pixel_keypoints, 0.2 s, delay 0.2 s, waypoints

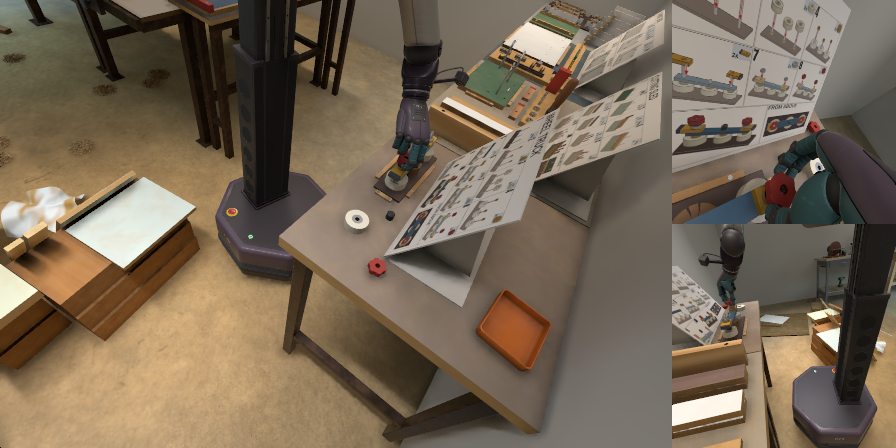R 171 -157 786, -17 60 78, 6 80 -60, 31, tips 14 22 124, 24 67 125, 6 69 126, -10 42 56, -22 42 51. Base. Camera 1412, 17 -60 -78

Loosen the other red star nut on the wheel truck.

R588337501562396485576406517t501524494i499490497m500488496r500500500l500500500 B500500500
